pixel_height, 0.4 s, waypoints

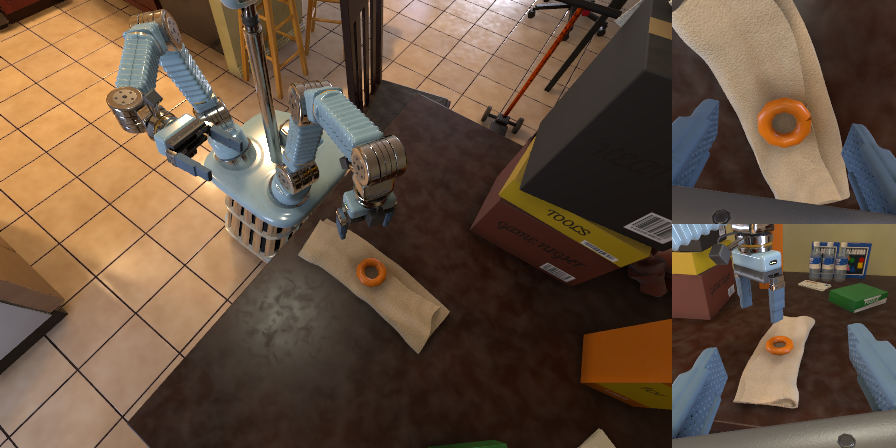R -212 518 413, 89 11 -45, -42 -18 -89, 92. L 93 623 318, 2 100 -3, 94 -1 33, 94. Camera 795, 4 89 46, 100 -5 0

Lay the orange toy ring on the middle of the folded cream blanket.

done
